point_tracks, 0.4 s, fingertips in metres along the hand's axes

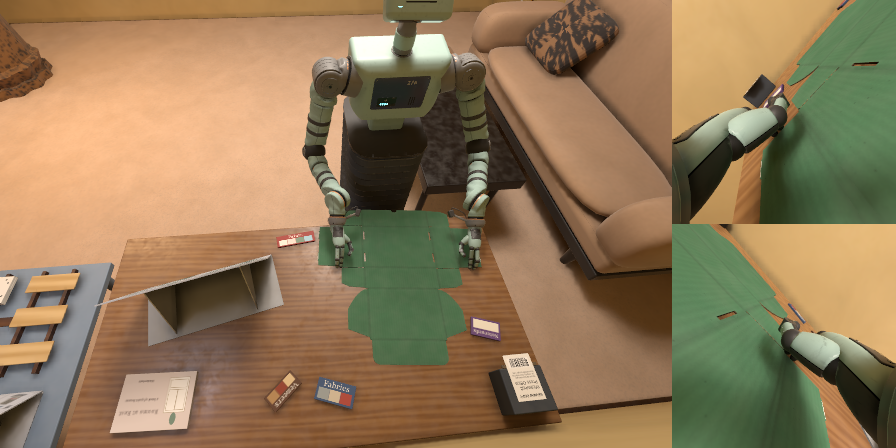R 13 114 1127, -2 78 63, -1 63 -78, 2, tips 45 76 58, 18 90 104, 3 91 105. L 480 121 1133, -2 78 63, 1 -63 78, 2, tips 46 -76 58, 18 -90 104, 4 -90 105. Base. Camera 1769, 2 -54 -84
0: (339.6, 228.9, 1.052)
1: (338.6, 252.1, 1.135)
2: (338.6, 256.4, 1.118)
3 thumb: (0.045, 0.076, 0.058)
4 index: (0.018, 0.090, 0.104)
5 middle: (0.003, 0.091, 0.105)
10: (476.0, 230.9, 1.057)
11: (465.1, 253.8, 1.141)
12: (467.0, 258.0, 1.124)
13 thumb: (0.046, -0.076, 0.058)
14 index: (0.018, -0.090, 0.104)
15 middle: (0.004, -0.090, 0.105)
base: (0.000, 0.000, 0.000)

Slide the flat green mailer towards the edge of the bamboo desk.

0: (342.6, 221.1, 1.070)
1: (341.9, 244.4, 1.154)
2: (342.4, 248.3, 1.137)
4 index: (0.018, 0.089, 0.104)
5 middle: (0.003, 0.090, 0.105)
10: (473.9, 214.6, 1.095)
11: (463.9, 237.9, 1.179)
12: (466.1, 241.7, 1.162)
14 index: (0.018, -0.089, 0.104)
15 middle: (0.003, -0.090, 0.105)
